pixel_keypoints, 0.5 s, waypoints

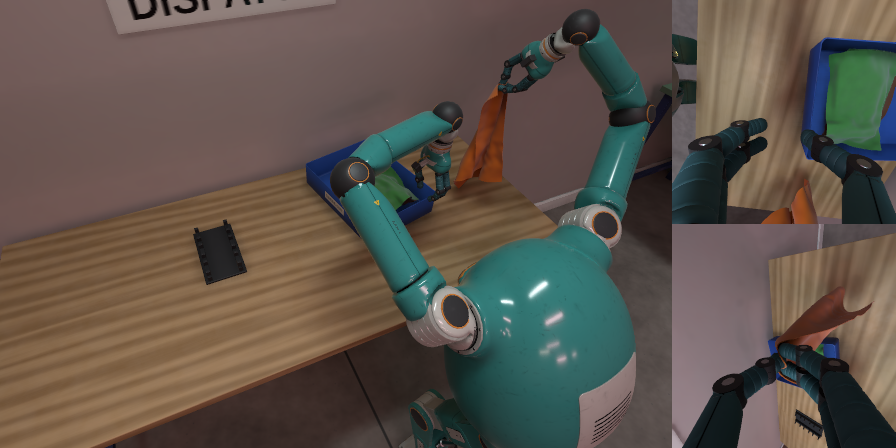R 458 -378 1114, -32 22 92, 35 93 -10, 0, tips 0 -6 146, 12 3 147, -12 3 148. L 253 -96 1140, -3 66 75, -56 -63 53, 36, tips 0 27 146, 12 -26 147, -12 -26 147. Base. Camera 977, 1 -69 -72

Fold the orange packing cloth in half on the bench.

R701252500t500514493i500489495m500488494 L599396500582437502598457498t500500500i500500500m500500500 B500500500
